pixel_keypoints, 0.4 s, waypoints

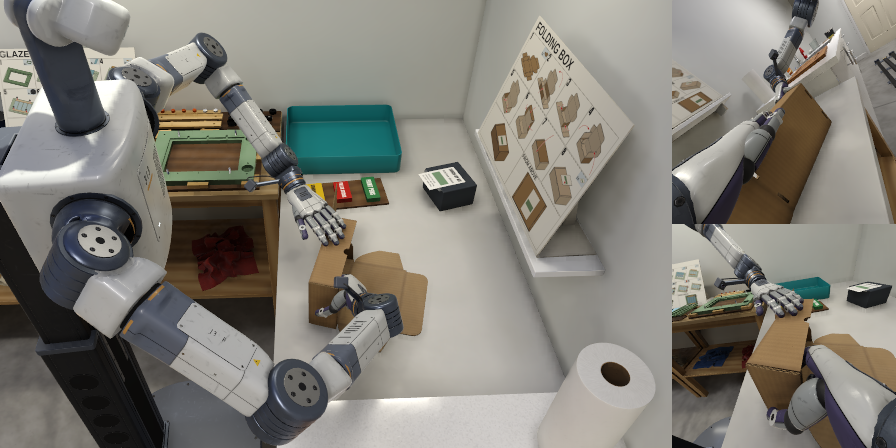R -27 176 1240, -69 39 61, 25 -67 70, 50, tips 15 15 124, 24 79 125, 6 79 125, -10 40 66, -21 39 59. L -57 42 1367, 24 90 36, -50 -21 84, 30, tips 56 -104 74, 27 -144 96, 4 -154 101, -18 -145 96, -40 -123 85. Base. Camera 1854, 1 -73 -68

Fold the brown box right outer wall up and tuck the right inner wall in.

R526597492484630503495600497t500500501i500498500m500500500r500500499l500500500 L466468506473528508479534519t501500500i499525520m496515514r500501501l500500500 B500500500
